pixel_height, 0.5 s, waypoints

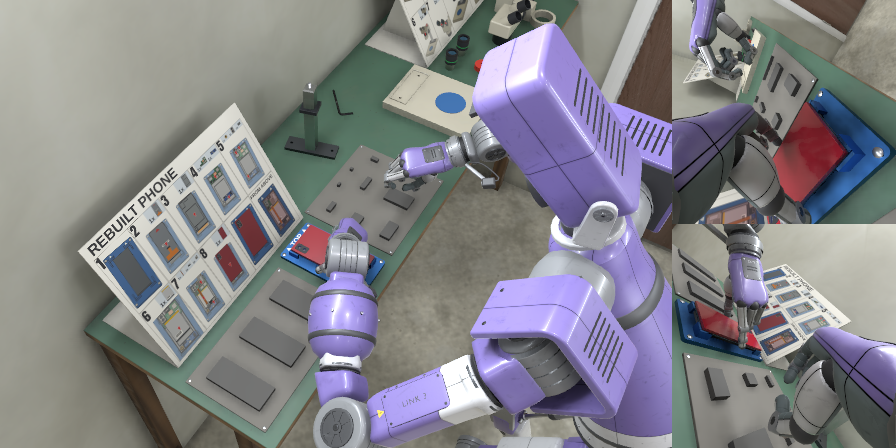R 133 1086 939, -49 87 10, -85 -45 -25, 8, tips 18 30 106, 18 63 108, 6 44 74, -10 40 66. L 2 1130 804, -45 84 29, -53 1 -85, 57, tips 15 2 125, 15 -97 125, 6 -44 74, -10 -40 65. Base. Camera 1159, 0 79 61, 100 0 0

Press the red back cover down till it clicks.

R395187072500500500501t500500500i500500500m500500500r500500500 L333247041500500500499t500500500i500501500m500500500r500500500 B500500500
